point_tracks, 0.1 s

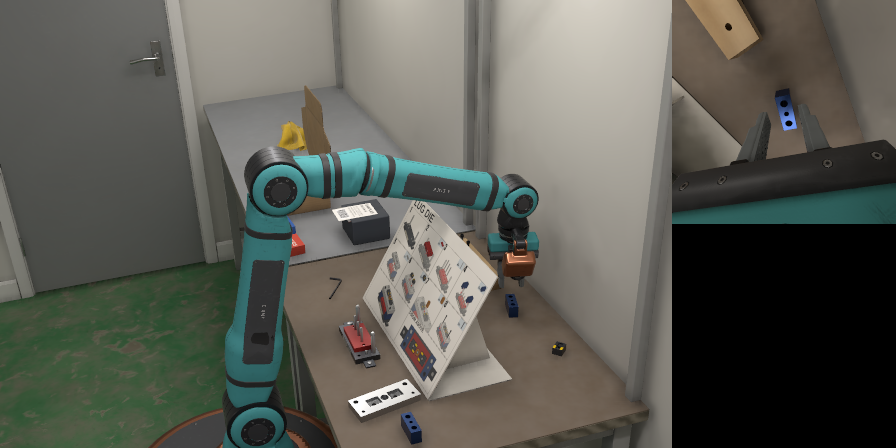R 417 136 1941, 6 89 46, 100 -4 -5, 36. Base. Camera 1108, -6 -89 -46
0: (512.3, 235.7, 1.886)
1: (498.6, 280.7, 1.942)
2: (522.2, 279.8, 1.940)
base: (0.000, 0.000, 0.000)

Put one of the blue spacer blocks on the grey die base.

0: (511.8, 241.5, 1.894)
1: (498.3, 286.1, 1.950)
2: (521.8, 285.1, 1.947)
